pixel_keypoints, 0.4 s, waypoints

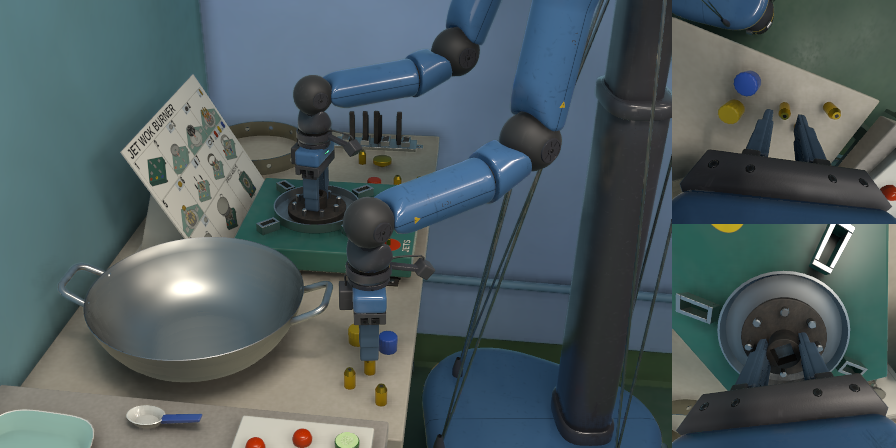R -39 -51 1671, 2 87 49, -34 47 -82, 41. L 52 193 1311, 2 87 49, 1 49 -87, 31. Base. Camera 866, -2 -87 -49

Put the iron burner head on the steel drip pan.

R478382500486449504474474497 L532591503533700503532671503 B500500500
